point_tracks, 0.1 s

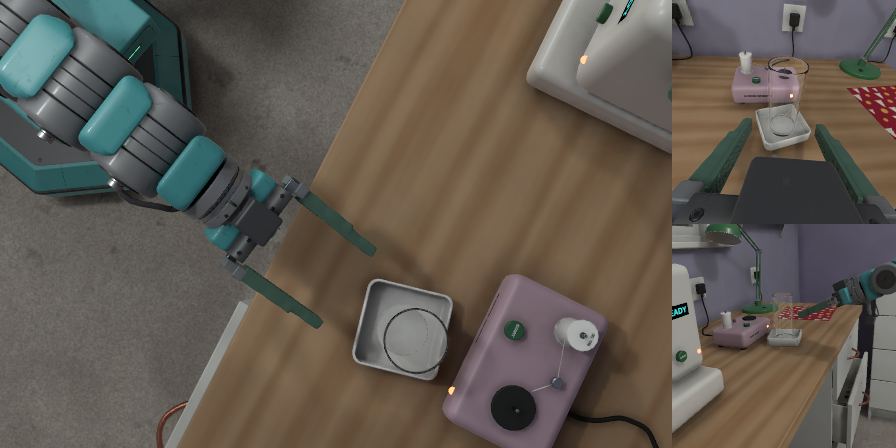R 1 59 734, 73 57 38, -60 80 -6, 80. Camera 1608, 0 -8 -100
0: (245.2, 212.5, 0.689)
1: (365.0, 241.1, 0.737)
2: (306.7, 319.5, 0.731)

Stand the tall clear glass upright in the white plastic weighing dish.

done
